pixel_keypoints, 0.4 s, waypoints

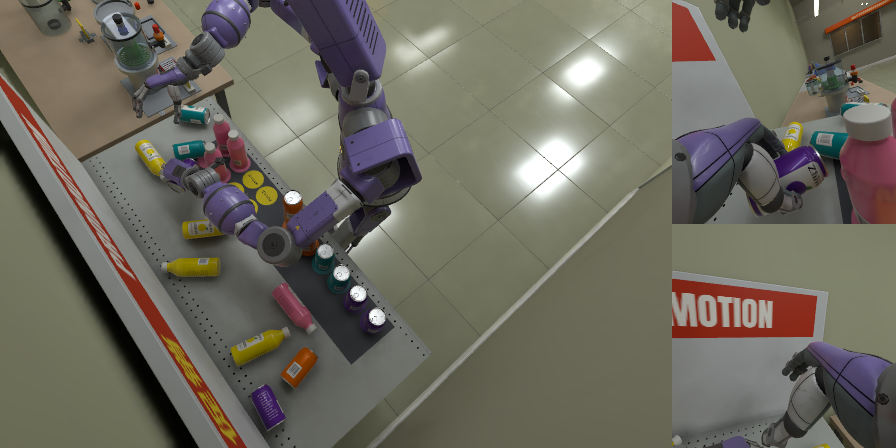R -484 -294 1104, -27 86 43, -91 -8 -41, 77, tips 15 1 125, 21 93 125, 4 93 126, -12 93 122. L -480 -157 1280, -21 10 97, 86 49 13, 51, tips 16 -12 124, 21 -79 125, 4 -79 126, -13 -79 122. Base. Camera 1214, 7 -42 -90

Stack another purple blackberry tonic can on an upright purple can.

R327271500t500500500i500500500m500500500r500500500 L342409474357426477341412478t501469494i500517497m500511498r500504499 B500500500
